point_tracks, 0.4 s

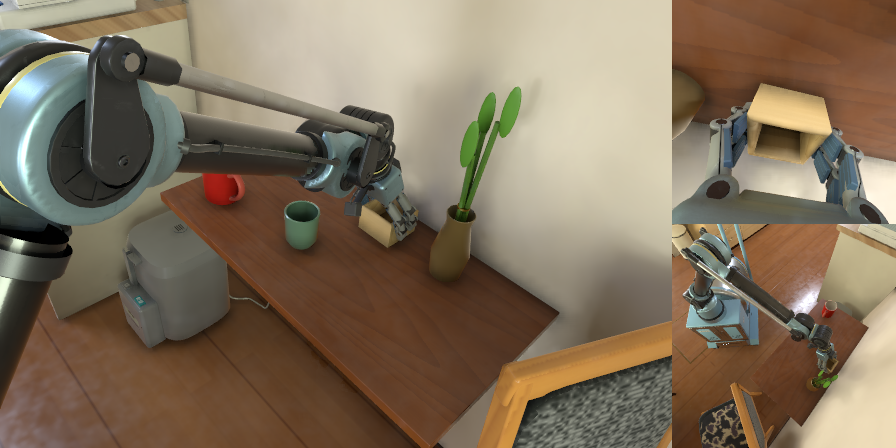R 104 -16 1044, 24 52 82, -68 -51 52, 81. Camera 690, 7 -76 -64
0: (376.7, 179.8, 0.945)
1: (406.2, 227.9, 1.018)
2: (368.9, 202.5, 1.070)

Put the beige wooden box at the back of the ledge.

0: (376.6, 180.6, 0.948)
1: (411.8, 232.8, 1.011)
2: (363.5, 199.9, 1.080)
